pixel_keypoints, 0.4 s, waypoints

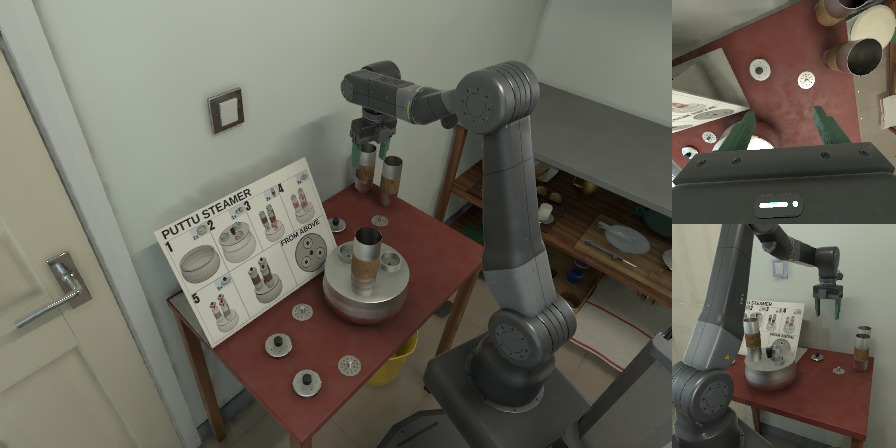R 88 -172 1190, -6 72 69, 85 -32 42, 76. Base. Camera 916, 4 -74 -67

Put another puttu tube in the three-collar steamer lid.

R538319615519380609544368607 B500500500
